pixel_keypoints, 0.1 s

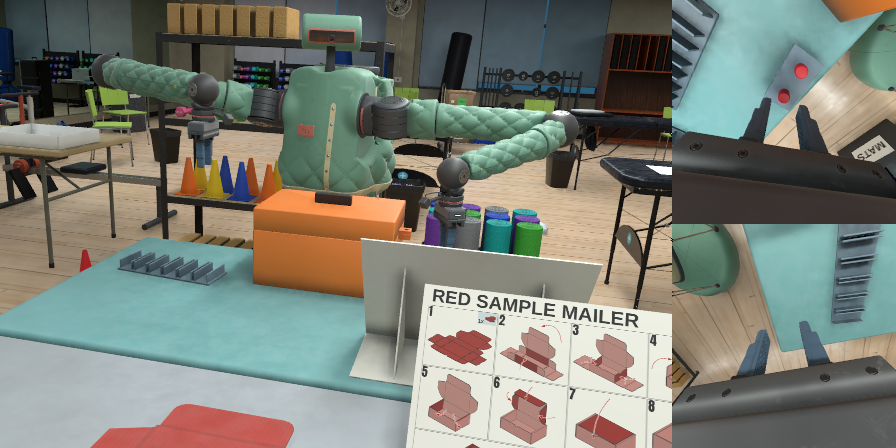R -384 -181 1729, -5 96 27, -22 26 -94, 40. L 307 64 1658, -5 96 27, -21 -28 94, 33. Camera 586, 5 -96 -27

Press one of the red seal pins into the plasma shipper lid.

R368345500373404500364409500 L612471500604528500612537500
